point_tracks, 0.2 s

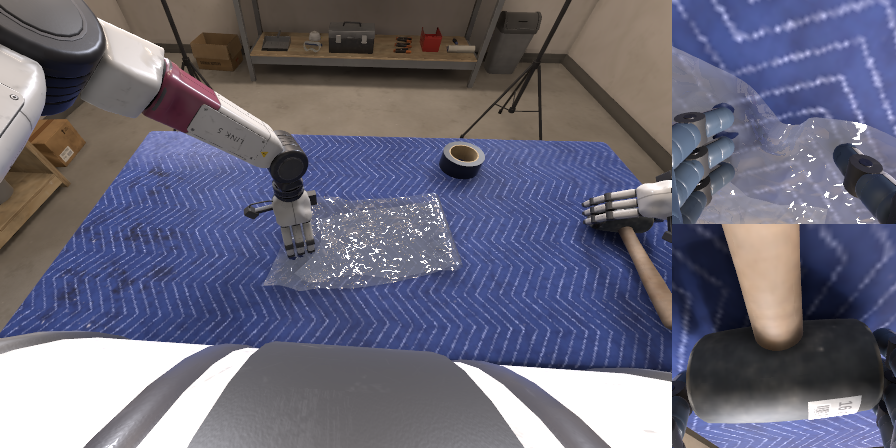R 696 -20 703, 6 27 96, -99 -12 10, 122, tips 0 -70 145, 23 69 147, 0 69 147, -23 69 147. L -94 26 690, -1 62 79, -27 -76 59, 72, tips 0 46 145, 23 -44 146, 0 -44 146, -23 -44 146. Camera 580, 0 -62 -79
0: (671.7, 197.4, 0.588)
1: (651.0, 218.2, 0.696)
2: (588.2, 211.1, 0.710)
3: (0.000, -0.070, 0.145)
4: (0.023, 0.069, 0.147)
5: (0.000, 0.069, 0.147)
6: (-0.023, 0.069, 0.147)
10: (289.8, 199.8, 0.596)
11: (292.3, 219.4, 0.718)
12: (299.5, 249.5, 0.663)
13: (0.000, 0.046, 0.145)
14: (0.023, -0.044, 0.146)
15: (0.000, -0.044, 0.146)
16: (-0.023, -0.044, 0.146)

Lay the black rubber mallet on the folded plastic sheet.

0: (671.4, 197.6, 0.588)
1: (649.2, 218.1, 0.697)
2: (589.5, 211.4, 0.710)
3: (0.000, -0.067, 0.145)
4: (0.023, 0.064, 0.147)
5: (0.000, 0.065, 0.147)
6: (-0.023, 0.065, 0.147)
10: (290.3, 201.2, 0.600)
11: (292.5, 221.0, 0.721)
12: (299.8, 250.0, 0.668)
13: (0.000, 0.043, 0.145)
14: (0.023, -0.043, 0.147)
15: (0.000, -0.042, 0.147)
16: (-0.023, -0.043, 0.147)
